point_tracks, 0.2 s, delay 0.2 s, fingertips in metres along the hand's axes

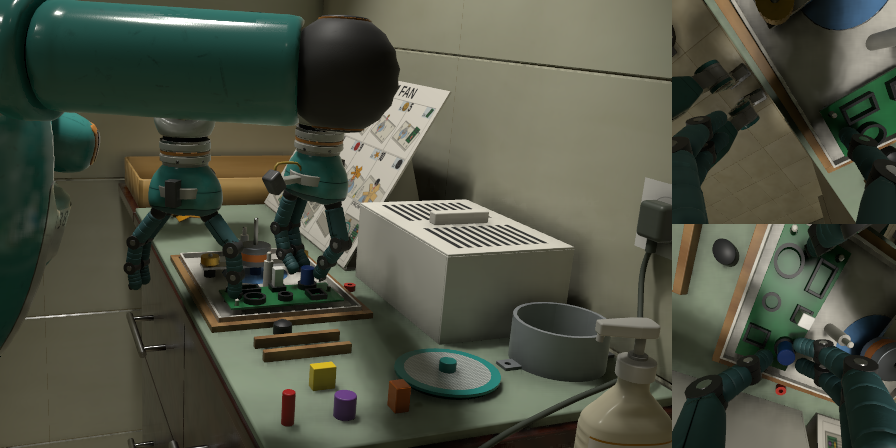R -34 51 985, -9 95 29, -76 -25 60, 20, tips 0 -19 145, 12 17 146, -12 18 147. L -185 70 953, -4 97 24, 97 9 -22, 109, tips 0 64 146, 12 -63 147, -12 -63 147. Base. Camera 362, 6 -97 -25
0: (315.7, 171.5, 0.950)
1: (319.9, 267.3, 0.973)
2: (296.8, 258.5, 0.997)
3 thumb: (0.000, -0.019, 0.145)
4 index: (0.012, 0.017, 0.146)
5 middle: (-0.012, 0.018, 0.147)
10: (184.6, 184.5, 0.924)
11: (234.7, 285.7, 0.939)
12: (137.5, 274.2, 0.967)
13 thumb: (0.000, 0.064, 0.146)
14 index: (0.012, -0.063, 0.147)
15 middle: (-0.012, -0.063, 0.147)
base: (0.000, 0.000, 0.000)

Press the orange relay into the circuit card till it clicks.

0: (333.2, 149.2, 0.889)
1: (339.9, 251.8, 0.914)
2: (309.0, 244.0, 0.932)
3 thumb: (0.000, -0.020, 0.145)
4 index: (0.012, 0.019, 0.147)
5 middle: (-0.012, 0.020, 0.147)
10: (185.7, 186.9, 0.925)
11: (233.0, 288.6, 0.940)
12: (138.0, 275.5, 0.968)
13 thumb: (0.000, 0.061, 0.146)
